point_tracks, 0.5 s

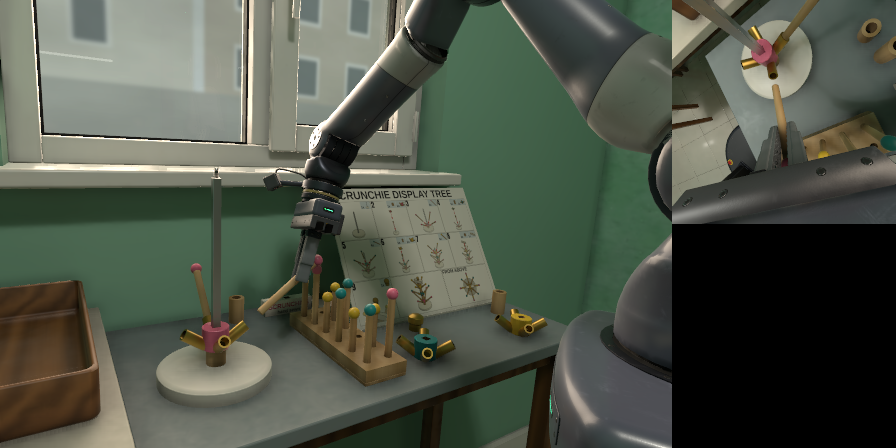R -57 82 730, -24 96 -11, -36 2 93, 11. Camera 357, 5 -98 -17
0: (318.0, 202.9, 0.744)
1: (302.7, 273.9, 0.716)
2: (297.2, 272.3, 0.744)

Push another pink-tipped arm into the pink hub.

0: (313.3, 212.3, 0.743)
1: (294.0, 282.6, 0.716)
2: (290.7, 281.6, 0.735)
